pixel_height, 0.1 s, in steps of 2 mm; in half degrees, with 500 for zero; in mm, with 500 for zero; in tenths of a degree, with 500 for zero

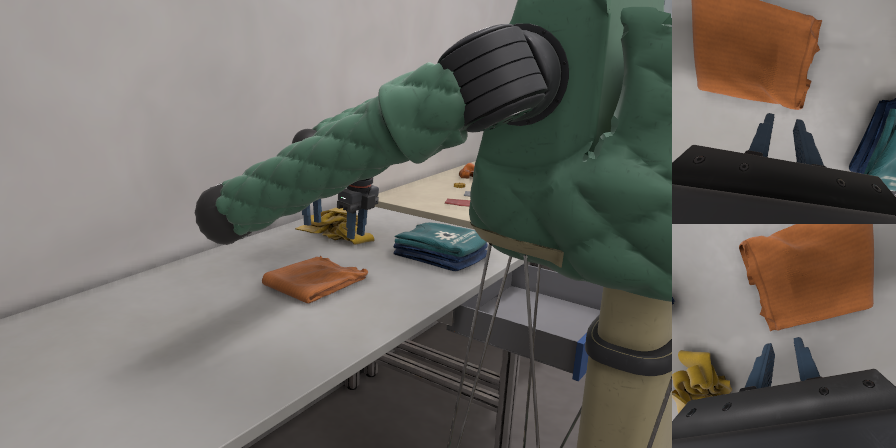R -64 531 1688, 5 100 -5, -69 0 -72, 28. L 54 531 1576, -5 100 5, 69 0 73, 28. Base. Camera 1473, 0 31 95, 100 0 0

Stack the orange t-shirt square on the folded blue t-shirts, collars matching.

R302218475500499500500 L347231476500500500500 B500500500
